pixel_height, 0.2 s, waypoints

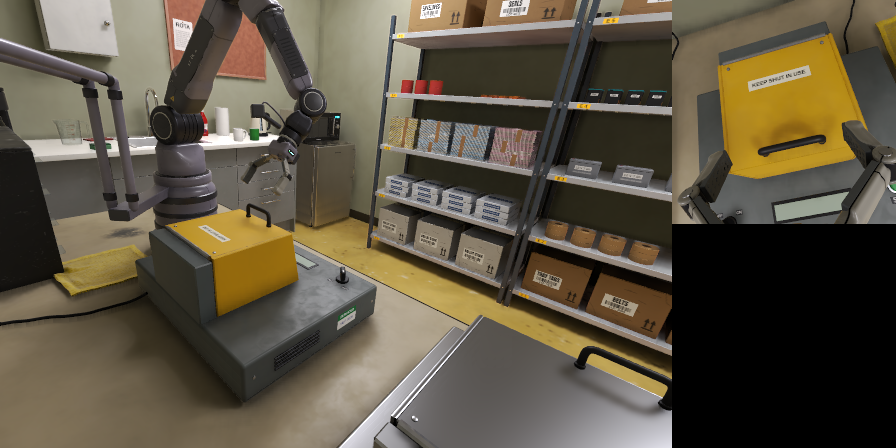R -140 176 624, -44 76 -47, -74 0 68, 92. Camera 436, 2 36 93, 100 -6 0

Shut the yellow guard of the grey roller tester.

R258186263500500500500
